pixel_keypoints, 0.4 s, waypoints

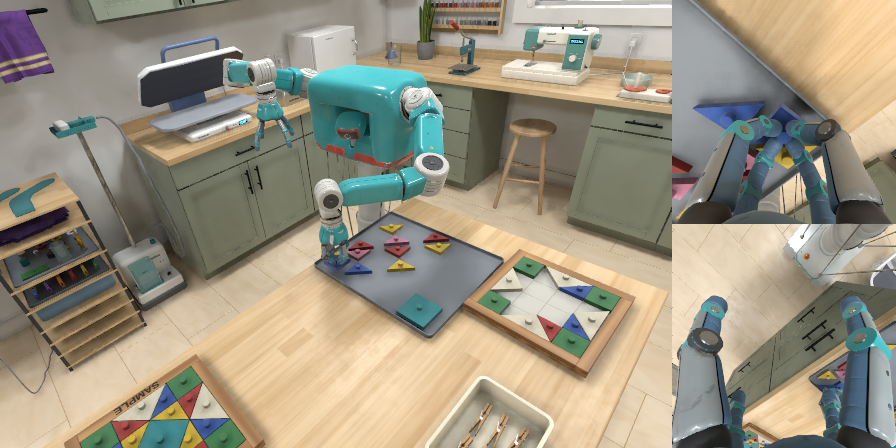R -200 -276 1280, 10 82 56, 72 33 -61, 126, tips 0 -73 123, 72 0 123, 0 72 123, -72 0 123. L 2 102 1134, 10 83 55, -76 42 -50, 10, tips 0 12 122, 12 0 122, 0 -11 122, -11 0 123. Base. Camera 766, -10 -82 -56

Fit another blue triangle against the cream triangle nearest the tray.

R431319500425367500453380500 L509486473511542476515536473t500491496i488500494m500512494r513500493
